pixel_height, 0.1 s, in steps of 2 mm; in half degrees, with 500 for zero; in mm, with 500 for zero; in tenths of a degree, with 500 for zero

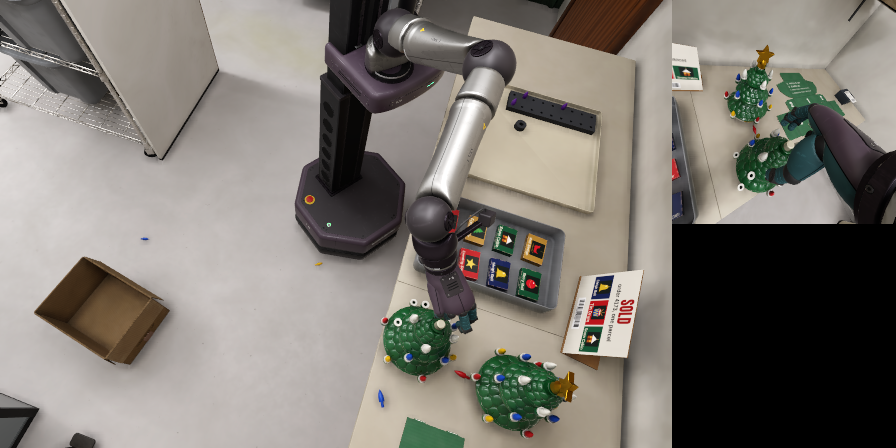R 276 805 196, 16 99 5, 38 -2 -92, 75, tips 15 2 124, 24 92 126, 6 92 125, -10 40 66, -21 39 60. Base. Camera 1953, 4 91 41, 100 -5 0

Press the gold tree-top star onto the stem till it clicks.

R458270569496483501478t500513500i500489500m500488500r500500500l500500500 B500500500
